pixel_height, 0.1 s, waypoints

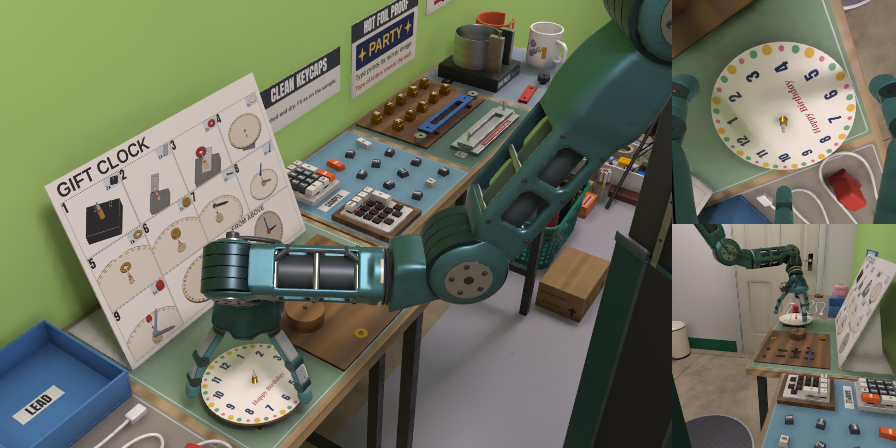R -117 806 766, 0 100 0, -7 0 -100, 148, tips 0 -87 151, 75 44 151, -76 44 151. Base. Camera 852, 0 59 81, 100 0 0

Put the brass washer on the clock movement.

R253367046500498500500t500502501i498499501m503499501 B500500501
